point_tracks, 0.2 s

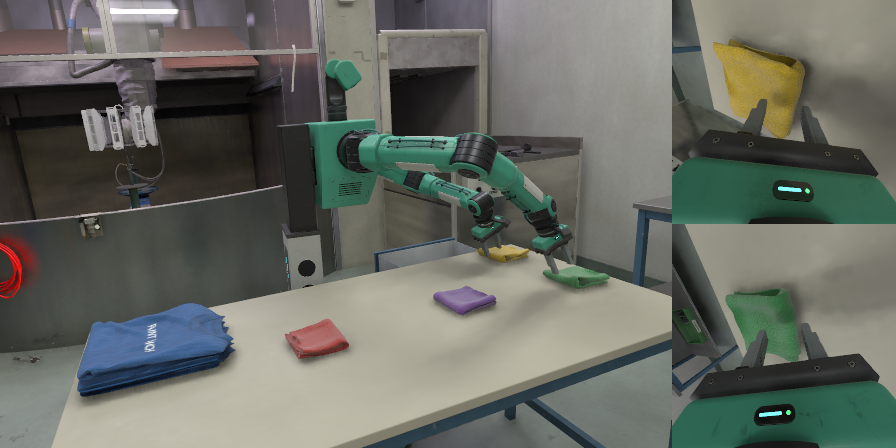R 715 131 1424, 45 86 24, -85 49 -20, 50. L 596 96 1709, 36 82 45, -82 51 -26, 50. Base. Camera 1383, -7 -97 -23
0: (548.4, 231.9, 1.394)
1: (569.1, 258.7, 1.431)
2: (552.6, 270.0, 1.417)
10: (485.0, 222.5, 1.655)
11: (485.0, 253.1, 1.700)
12: (498.4, 243.5, 1.718)
base: (0.000, 0.000, 0.000)

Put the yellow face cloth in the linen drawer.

0: (548.4, 231.9, 1.394)
1: (569.1, 258.7, 1.431)
2: (552.7, 270.0, 1.417)
10: (485.3, 226.2, 1.662)
11: (485.3, 256.5, 1.707)
12: (498.6, 246.9, 1.725)
